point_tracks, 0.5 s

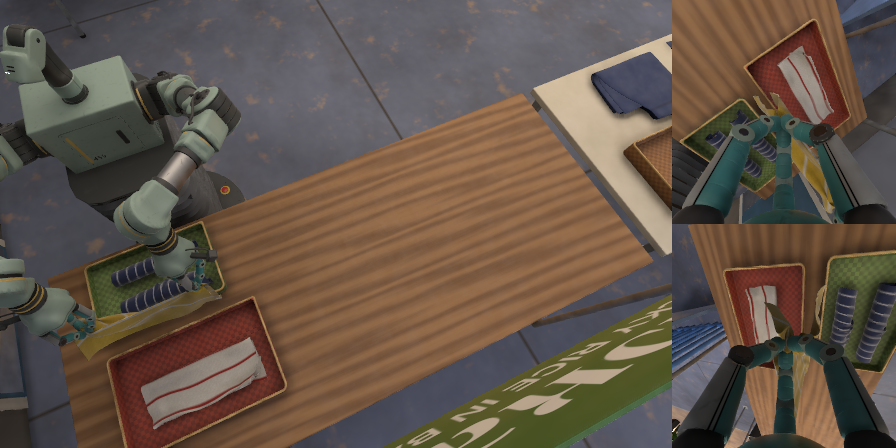R -560 234 852, 10 59 80, 16 -81 57, 4, tips 0 -7 148, 10 7 147, -8 7 147. L -326 139 894, 14 65 74, 37 66 -65, 0, tips 0 3 147, 3 -7 147, -8 -4 143. Base. Camera 1203, 1 -37 -93
0: (42.4, 306.7, 0.755)
1: (77.9, 334.5, 0.845)
2: (83.7, 324.1, 0.859)
3: (0.000, -0.007, 0.148)
4: (0.010, 0.007, 0.147)
5: (-0.008, 0.007, 0.147)
10: (170.4, 252.3, 0.804)
11: (194.5, 286.7, 0.887)
12: (193.4, 280.1, 0.900)
13: (0.000, 0.003, 0.147)
14: (0.003, -0.007, 0.147)
15: (-0.008, -0.004, 0.143)
base: (0.000, 0.000, 0.000)

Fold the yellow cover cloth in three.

0: (53.5, 328.6, 0.752)
1: (86.2, 363.5, 0.826)
2: (95.4, 348.5, 0.848)
3: (0.000, 0.014, 0.136)
4: (-0.013, -0.008, 0.131)
5: (0.014, -0.008, 0.131)
10: (181.4, 273.5, 0.797)
11: (206.0, 311.8, 0.867)
12: (204.1, 300.4, 0.892)
13: (0.000, -0.016, 0.135)
14: (-0.018, 0.011, 0.129)
15: (0.007, 0.004, 0.133)
